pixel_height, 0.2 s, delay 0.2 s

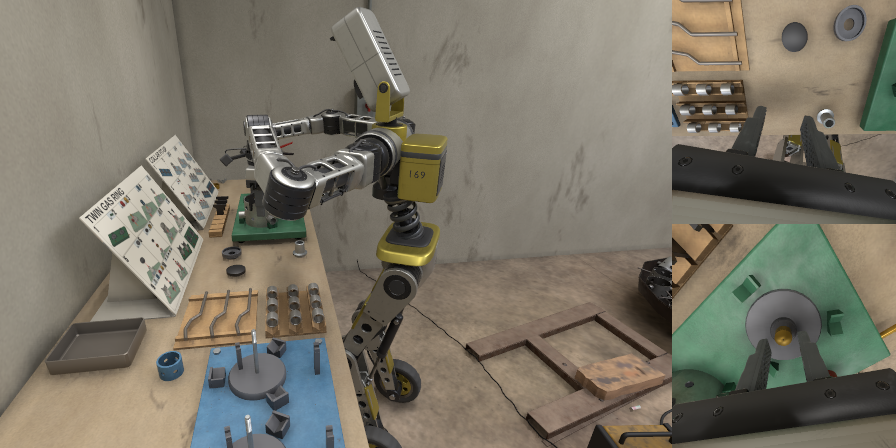R -287 475 1457, 0 100 0, 30 0 95, 33. L -188 366 946, 0 100 0, 9 0 100, 42. Base. Camera 571, 0 40 92, 100 -1 0

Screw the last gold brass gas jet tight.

R262192073 L262207205 B500500500
